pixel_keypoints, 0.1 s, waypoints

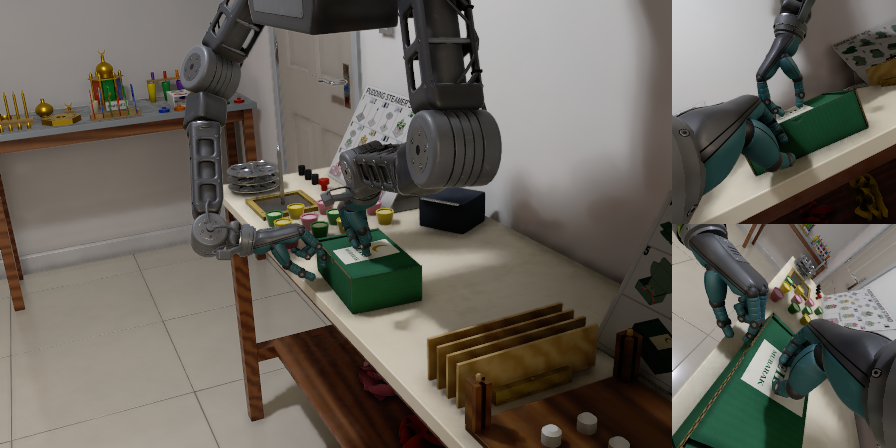R 49 43 1431, 23 89 40, -32 -32 89, 30, tips 14 24 124, 20 67 124, 4 70 125, -12 71 122. L -39 88 1453, 68 70 22, -72 70 -2, 10, tips 15 -28 125, 15 -62 124, 6 -44 74, -10 -40 66. Base. Camera 1427, -5 -94 -35

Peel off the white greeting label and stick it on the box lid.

R507455499524545496515531500t501500500i501502501m500500500r500500500 L441502499476572501489554501t500501500i497486502m500500500r500500499 B500500499
